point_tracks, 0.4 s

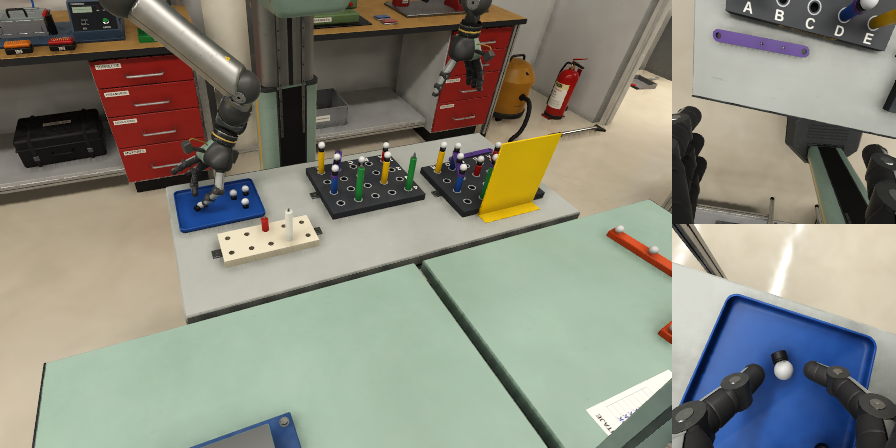R -339 -73 1055, -44 85 29, -69 -53 49, 31, tips 0 -25 145, 23 102 129, 0 24 147, -23 102 129. L 357 -407 1245, -4 76 65, -87 30 -40, 126, tips 0 76 145, 23 -74 147, 0 -74 147, -23 -74 147. Base. Camera 1540, 4 -76 -65
0: (217.4, 151.2, 1.020)
1: (205.8, 199.2, 1.042)
2: (194.9, 189.1, 1.067)
3: (0.000, -0.025, 0.145)
4: (0.023, 0.102, 0.129)
5: (0.000, 0.024, 0.147)
6: (-0.023, 0.102, 0.129)
10: (465.1, 44.0, 1.166)
11: (436.2, 90.0, 1.215)
12: (473.2, 81.9, 1.274)
13: (0.000, 0.076, 0.145)
14: (0.023, -0.074, 0.147)
15: (0.000, -0.074, 0.147)
16: (-0.023, -0.074, 0.147)
base: (0.000, 0.000, 0.000)

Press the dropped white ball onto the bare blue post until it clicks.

0: (217.3, 150.9, 1.021)
1: (205.5, 198.8, 1.042)
2: (194.6, 188.7, 1.068)
4: (0.023, 0.103, 0.130)
6: (-0.023, 0.103, 0.130)
10: (464.8, 43.8, 1.166)
11: (435.9, 89.8, 1.215)
12: (472.9, 81.7, 1.274)
